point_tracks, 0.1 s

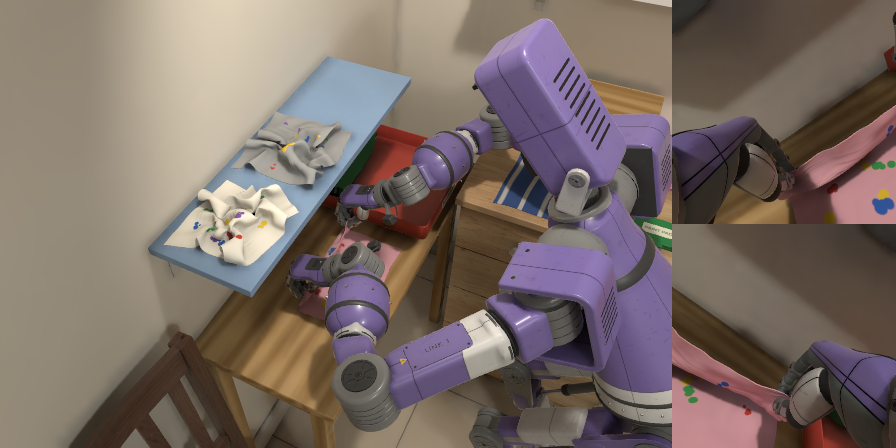R 32 -3 1505, -15 60 79, -88 -45 18, 0, tips 18 43 122, 21 56 123, 5 47 125, -13 49 122. L -65 140 1376, -15 60 79, 88 44 -17, 0, tips 17 -45 122, 22 -58 126, 4 -52 123, -12 -51 122. Base. Camera 1168, -4 -68 -73
0: (356.8, 190.0, 1.411)
1: (351.6, 223.6, 1.503)
2: (344.4, 219.8, 1.507)
3: (0.018, 0.043, 0.122)
4: (0.021, 0.056, 0.123)
5: (0.005, 0.047, 0.125)
6: (-0.013, 0.049, 0.122)
10: (312.3, 255.8, 1.282)
11: (309.8, 288.1, 1.374)
12: (301.9, 283.9, 1.378)
13: (0.017, -0.045, 0.122)
14: (0.022, -0.058, 0.126)
15: (0.004, -0.052, 0.123)
16: (-0.012, -0.051, 0.122)
base: (0.000, 0.000, 0.000)

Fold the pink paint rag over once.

0: (351.9, 186.4, 1.412)
1: (347.4, 220.4, 1.504)
2: (340.1, 216.7, 1.508)
3: (0.017, 0.057, 0.115)
4: (0.021, 0.048, 0.120)
5: (0.005, 0.040, 0.122)
10: (306.7, 252.1, 1.282)
11: (304.9, 284.8, 1.375)
12: (297.0, 280.7, 1.378)
13: (0.017, -0.060, 0.115)
14: (0.020, -0.044, 0.120)
15: (0.004, -0.049, 0.122)
